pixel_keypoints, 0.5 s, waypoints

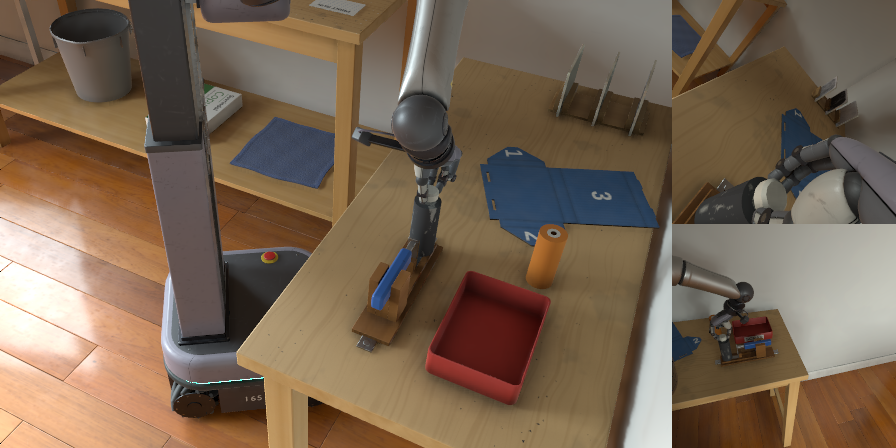R 143 -51 1033, -3 76 65, 55 -54 64, 21, tips 13 21 104, 20 55 105, 6 55 105, -9 36 47. Base. Camera 773, 3 -75 -66

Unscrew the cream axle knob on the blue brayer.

R602348501597455506586442496t501519494i498491498m500491496r500500500
